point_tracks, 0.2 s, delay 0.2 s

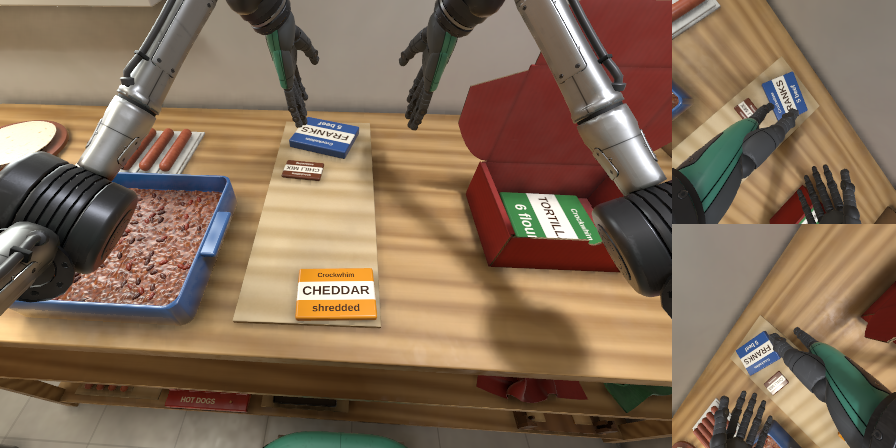R 70 -250 502, -86 12 49, 50 32 80, 48, tips 69 88 87, 34 146 93, 5 156 100, -23 148 93, -49 124 82. L 6 -251 502, 89 20 41, 45 -28 -85, 49, tips 69 -88 87, 34 -146 93, 5 -157 98, -22 -146 97, -49 -124 82. Base. Head 3 43. Camera 1288, -1 -64 -77
0: (452.2, 44.1, 0.443)
1: (368.2, 58.0, 0.475)
2: (384.0, 87.5, 0.529)
3: (0.069, 0.088, 0.087)
4: (0.034, 0.146, 0.093)
5: (0.005, 0.156, 0.100)
6: (-0.023, 0.148, 0.093)
7: (-0.049, 0.124, 0.082)
10: (267.9, 41.6, 0.454)
11: (348.3, 57.9, 0.473)
12: (329.5, 86.9, 0.532)
13: (0.069, -0.088, 0.087)
14: (0.034, -0.146, 0.093)
15: (0.005, -0.157, 0.098)
16: (-0.022, -0.146, 0.097)
17: (-0.049, -0.124, 0.082)
base: (0.000, 0.000, 0.000)
head: (0.045, 0.744)

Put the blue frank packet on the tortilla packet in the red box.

0: (452.0, 44.3, 0.444)
1: (368.2, 58.3, 0.476)
2: (384.0, 87.6, 0.530)
3: (0.068, 0.088, 0.087)
4: (0.034, 0.146, 0.094)
5: (0.005, 0.156, 0.097)
6: (-0.024, 0.148, 0.093)
10: (268.1, 41.9, 0.455)
11: (348.3, 58.1, 0.474)
12: (329.5, 87.1, 0.533)
13: (0.068, -0.087, 0.087)
14: (0.035, -0.146, 0.093)
15: (0.006, -0.157, 0.098)
16: (-0.022, -0.148, 0.094)
base: (0.007, 0.000, 0.000)
